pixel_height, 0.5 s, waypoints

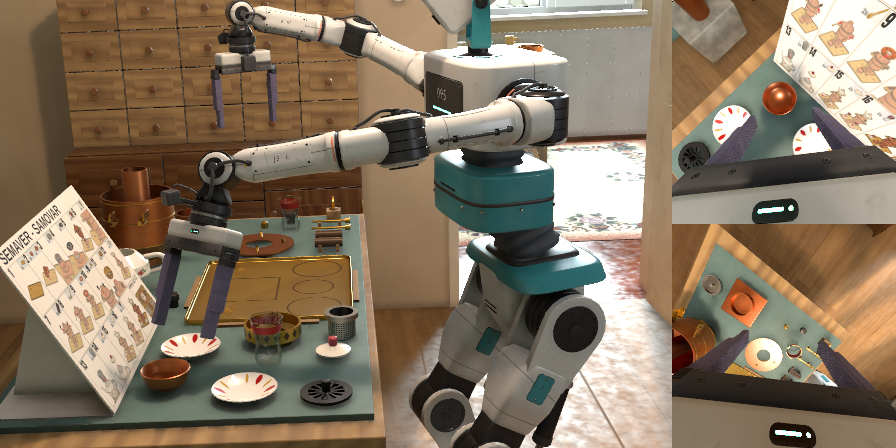R -237 390 2297, 0 100 0, 88 0 47, 128. L -274 573 1422, -26 90 -34, -80 0 60, 103. Base. Camera 675, -1 28 96, 100 4 0

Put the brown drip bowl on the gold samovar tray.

R246118286 L163351076494546507500 B500500500
